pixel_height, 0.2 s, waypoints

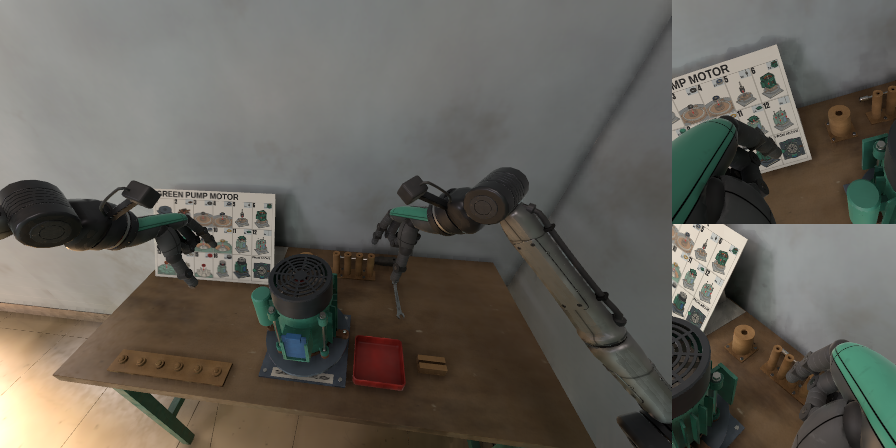R 93 326 349, -33 94 -7, -22 0 98, 60, tips 15 -5 125, 15 98 126, 6 43 74, -10 40 66, -21 39 59. L -255 328 340, 34 94 2, 5 0 -100, 60, tips 15 4 125, 15 -98 125, 7 -44 74, -10 -40 66, -21 -39 59. Base. Camera 649, 0 58 81, 100 0 0

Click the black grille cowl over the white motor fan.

done
